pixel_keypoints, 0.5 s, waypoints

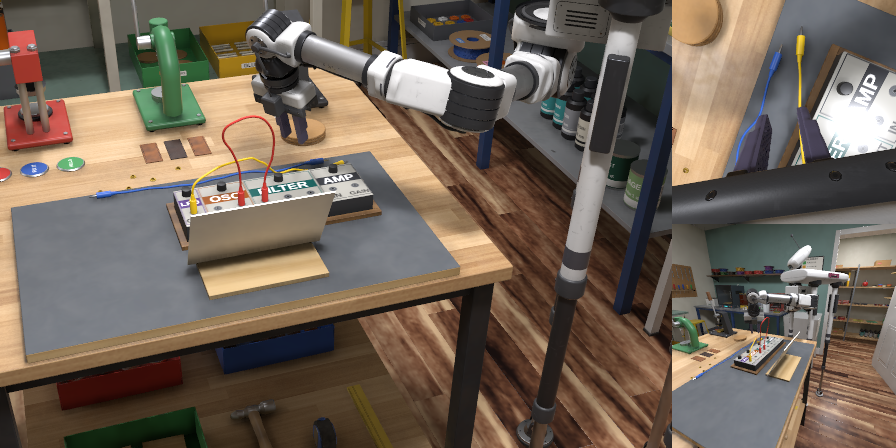R -78 -169 1685, 15 67 72, 81 34 -48, 29. Base. Camera 909, 2 -83 -55

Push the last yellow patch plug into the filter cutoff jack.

R452332525477374529493388525
